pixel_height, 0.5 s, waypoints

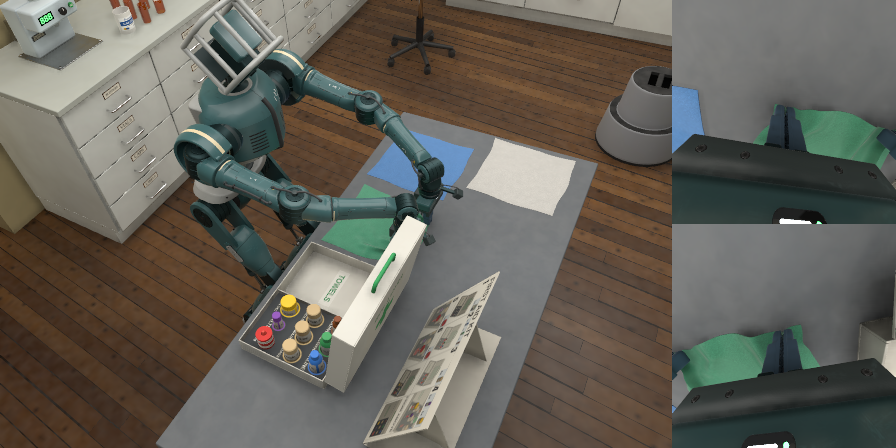R 106 1329 1065, 1 100 1, -51 1 -86, 2. L 189 1329 1203, 0 100 -1, -50 0 -87, 2. Base. Camera 1343, -6 74 67, 100 8 0

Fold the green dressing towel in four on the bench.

R398245053495500491498 L423207054495500491498
